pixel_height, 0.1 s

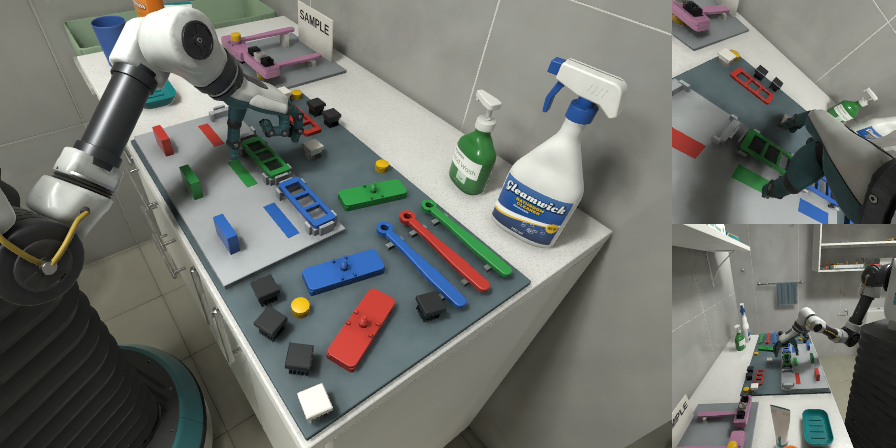R -106 414 595, 0 100 -1, 82 0 57, 95, tips 15 -7 124, 23 103 125, 6 103 125, -10 40 66, -22 39 59. Base. Camera 485, 3 71 70, 100 -4 0

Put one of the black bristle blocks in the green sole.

R271148071500514500476t500515500i500487500m500488500r500500499l500500500 B500500500
